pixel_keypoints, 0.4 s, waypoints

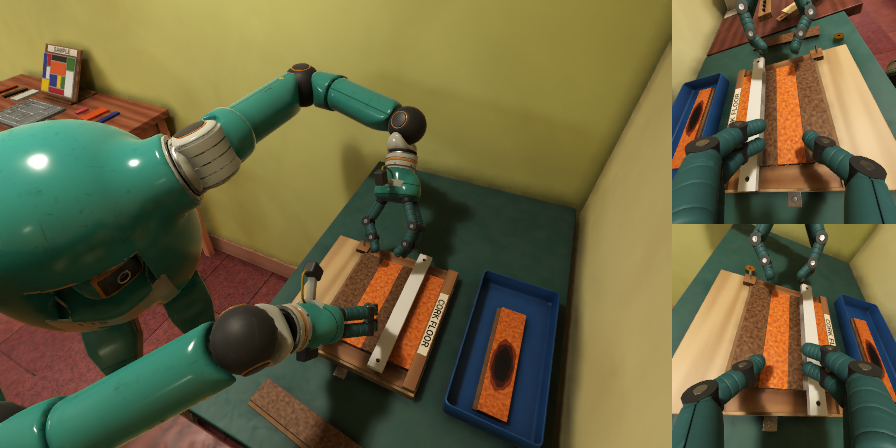R 24 143 604, 52 8 85, 85 -2 -52, 39, tips 0 -29 145, 12 27 146, -12 27 146. L 99 43 711, -16 99 -6, -79 -9 61, 39, tips 0 29 145, 12 -27 146, -12 -28 146. Base. Camera 585, -5 -74 -68

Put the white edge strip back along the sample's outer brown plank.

R501710419527673434558689435t500500500i500500500m500500500 L597441493571532496604540501t500499500i500500500m500501500 B500500500
